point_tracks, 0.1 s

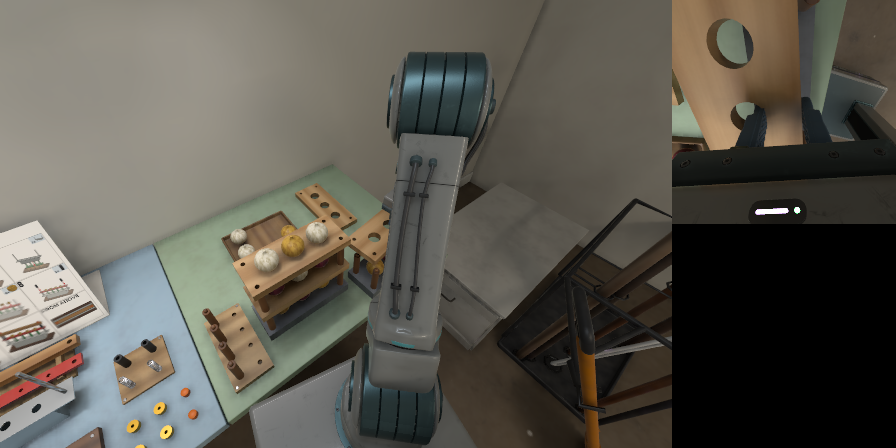R 180 24 823, 0 68 73, 72 51 -47, 35. Base. Camera 771, 0 -68 -73
0: (405.2, 200.6, 0.735)
1: (389.9, 226.5, 0.836)
2: (405.6, 236.5, 0.810)
base: (0.000, 0.000, 0.000)

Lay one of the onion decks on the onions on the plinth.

0: (410.7, 209.4, 0.723)
1: (396.9, 236.0, 0.821)
2: (408.2, 244.0, 0.801)
